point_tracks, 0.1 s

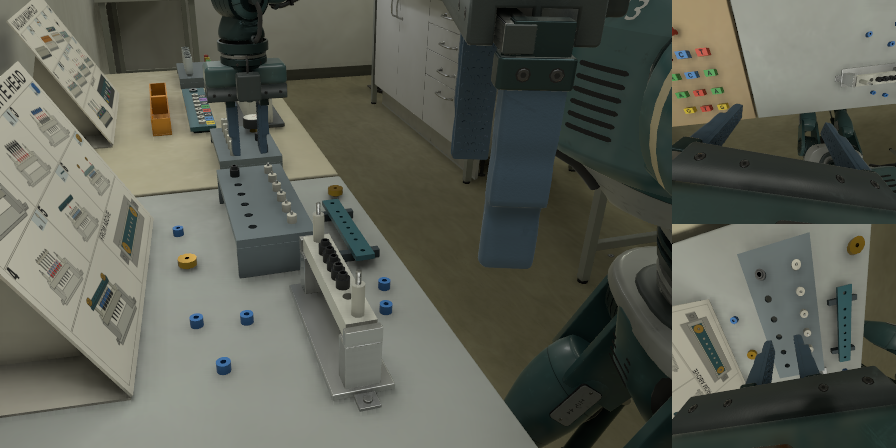R -128 -116 916, 0 89 45, 96 -12 23, 28. L 73 -22 300, 0 89 46, 7 -45 89, 110. Base. Camera 458, 0 -89 -46
0: (243.0, 61.9, 0.862)
1: (232.0, 145.6, 0.910)
2: (264.5, 142.8, 0.921)
10: (520.1, -103.7, 0.245)
11: (469.3, 133.2, 0.358)
12: (509.1, 242.2, 0.242)
base: (0.000, 0.000, 0.000)

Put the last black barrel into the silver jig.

0: (232.8, 62.4, 0.908)
1: (222.7, 141.9, 0.957)
2: (253.8, 139.2, 0.968)
10: (519.9, -103.9, 0.245)
11: (469.2, 133.2, 0.358)
12: (509.1, 241.9, 0.242)
